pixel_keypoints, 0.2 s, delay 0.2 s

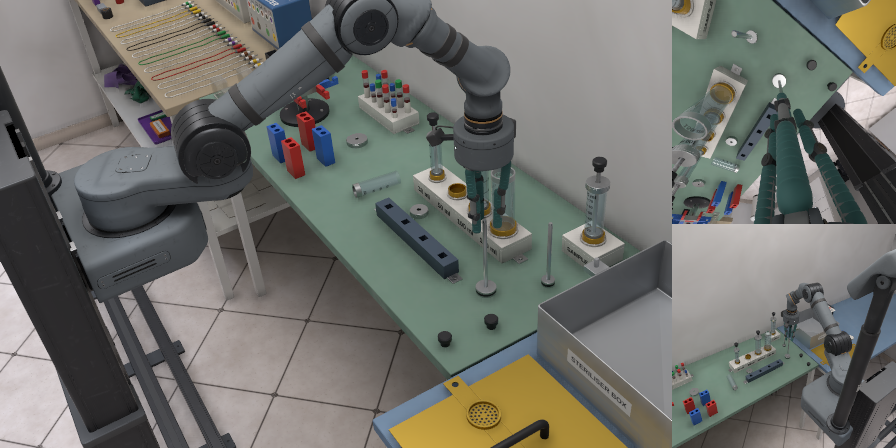R 271 -8 1422, 12 79 60, 23 57 -79, 30. Base. Camera 1069, -13 -79 -60

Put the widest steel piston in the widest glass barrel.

R646421507641490506652513506
